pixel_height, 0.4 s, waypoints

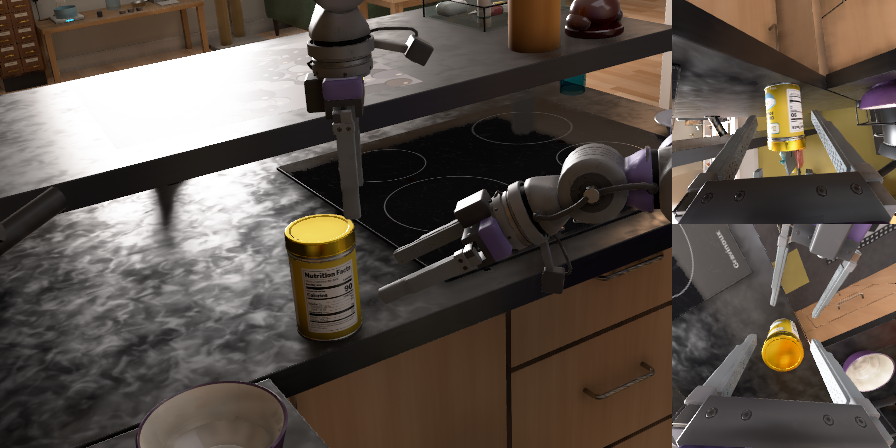R -14 374 897, 0 100 0, -6 0 -100, 80. L 29 470 874, -85 48 22, -24 0 -97, 80. Camera 546, -4 42 91, 100 9 0

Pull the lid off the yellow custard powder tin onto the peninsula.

R345211148500500500500 L320281059500501501500
